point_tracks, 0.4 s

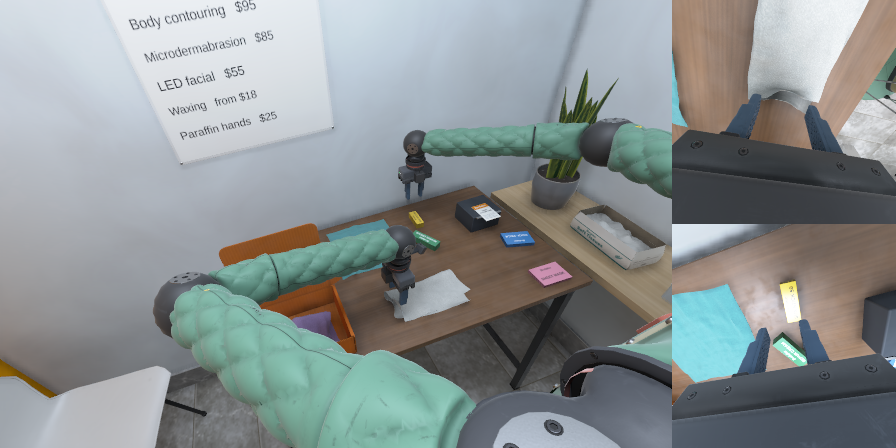R 296 -113 1207, 11 77 63, 96 -24 12, 39. L 185 205 954, 11 76 64, 32 58 -75, 58. Base. Camera 856, -12 -76 -64
0: (414.3, 165.4, 1.131)
1: (405.6, 195.1, 1.203)
2: (420.1, 191.5, 1.210)
10: (397.0, 264.2, 0.877)
11: (402.9, 301.2, 0.925)
12: (390.7, 282.0, 0.983)
base: (0.000, 0.000, 0.000)

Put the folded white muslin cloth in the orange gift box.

0: (414.3, 165.4, 1.130)
1: (405.6, 195.1, 1.203)
2: (420.1, 191.5, 1.210)
10: (396.8, 264.3, 0.878)
11: (398.9, 302.2, 0.925)
12: (394.3, 281.3, 0.985)
